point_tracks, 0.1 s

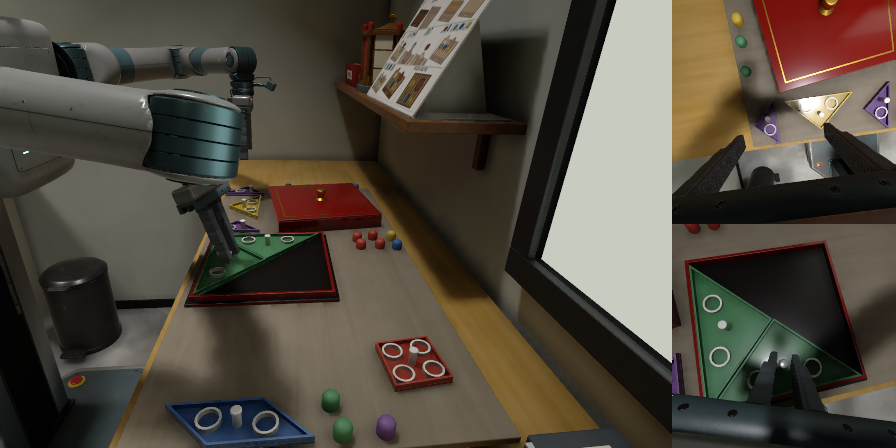R -231 61 824, 30 91 31, -23 38 -90, 22. L -280 -229 1186, -4 92 40, 12 40 -91, 128. Base. Camera 1247, 4 -92 -40
0: (206.2, 200.0, 0.787)
1: (232.9, 246.9, 0.843)
2: (223.4, 255.6, 0.805)
10: (243.0, 109.6, 1.138)
11: (242.8, 155.2, 1.119)
12: (247.3, 144.3, 1.253)
base: (0.000, 0.000, 0.000)

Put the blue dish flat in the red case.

0: (204.6, 189.7, 0.770)
1: (232.0, 238.3, 0.826)
2: (222.3, 246.8, 0.788)
10: (243.0, 109.6, 1.138)
11: (242.8, 155.2, 1.119)
12: (247.3, 144.3, 1.254)
